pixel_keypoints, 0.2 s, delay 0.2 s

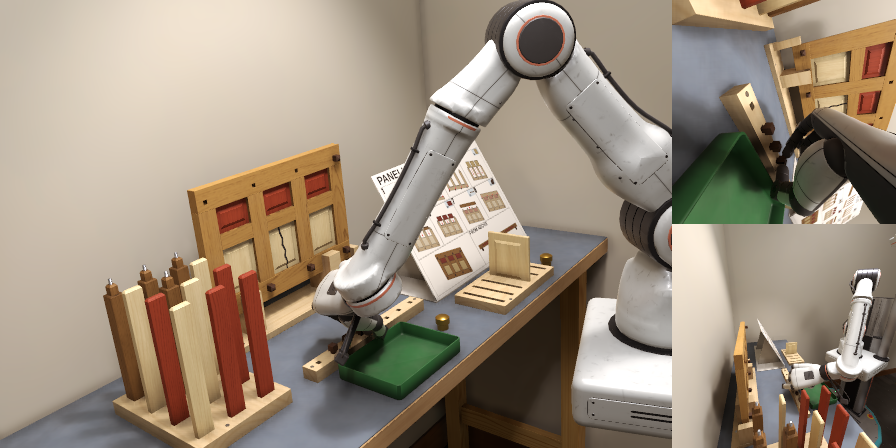R 55 198 1266, 46 48 75, -75 -24 61, 5, tips 25 48 154, 26 85 156, 9 64 89, -14 61 79, -31 59 72. Base. Camera 610, -11 -95 -30

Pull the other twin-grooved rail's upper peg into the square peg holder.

R501566496535615493522605497t500496501i500503500m500499512r500496508l501497508
